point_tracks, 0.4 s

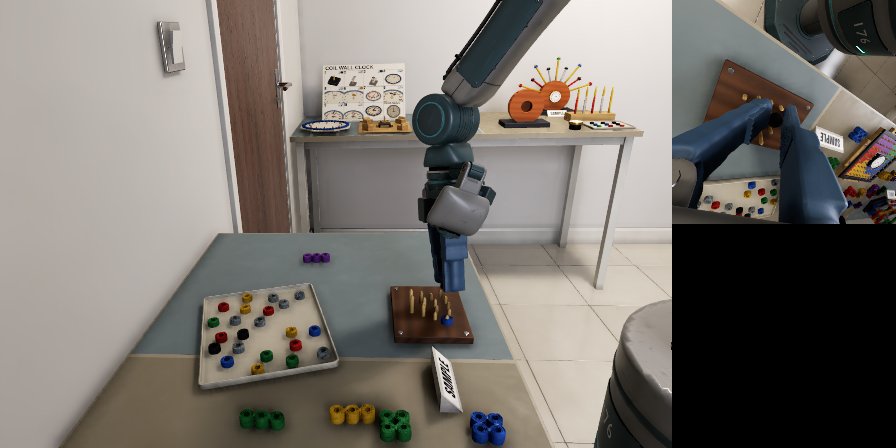R 180 91 737, 7 99 13, 15 12 -98, 17. Base. Camera 432, -3 -93 -38
0: (448.4, 204.8, 0.722)
1: (447.0, 279.2, 0.755)
2: (456.2, 284.8, 0.719)
base: (0.000, 0.000, 0.000)

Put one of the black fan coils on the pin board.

0: (450.7, 210.0, 0.726)
1: (450.3, 284.0, 0.757)
2: (458.5, 289.1, 0.726)
